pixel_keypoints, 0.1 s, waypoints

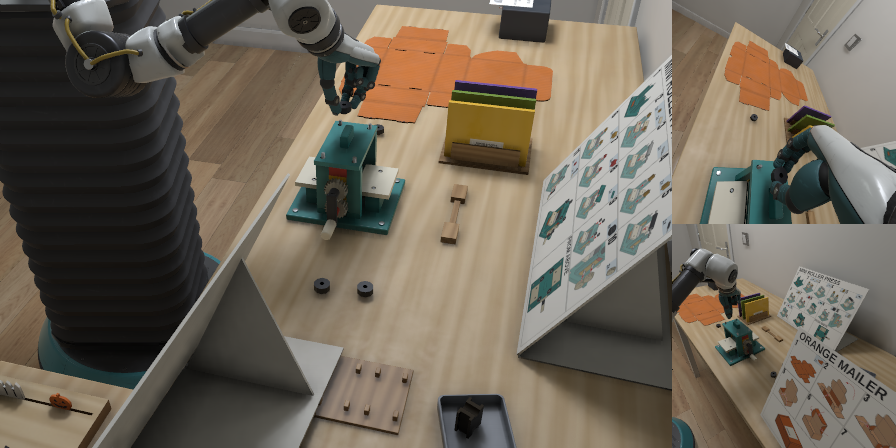R 12 -193 1149, 1 79 61, 68 -45 58, 16, tips 15 30 124, 24 59 125, 7 62 125, -10 43 56, -22 42 51. Base. Camera 720, -1 -79 -61

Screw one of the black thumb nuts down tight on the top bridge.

R510220477506334482515325475t501511497i499495498m500496498r500499501l501499500 B500501500
